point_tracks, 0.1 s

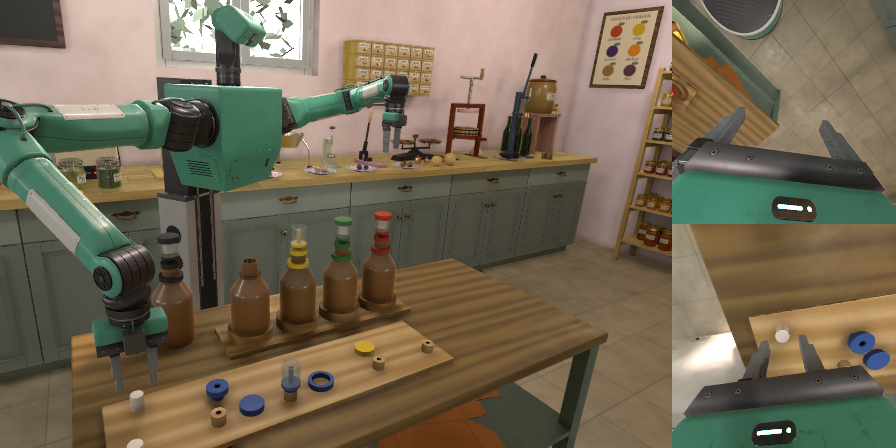R -351 273 773, -4 95 29, 85 -12 51, 43. L 197 -275 1571, -4 95 30, 41 -25 87, 110. Base. Camera 578, 4 -95 -30
0: (129.0, 317.5, 0.738)
1: (115.9, 383.8, 0.757)
2: (154.6, 373.0, 0.790)
10: (392.9, 111.4, 1.535)
11: (395.5, 144.1, 1.627)
12: (384.4, 147.8, 1.514)
base: (0.000, 0.000, 0.000)

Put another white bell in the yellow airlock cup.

0: (129.6, 325.5, 0.743)
1: (116.5, 391.1, 0.763)
2: (154.9, 380.1, 0.795)
10: (392.9, 111.4, 1.535)
11: (395.5, 144.2, 1.627)
12: (384.4, 147.8, 1.513)
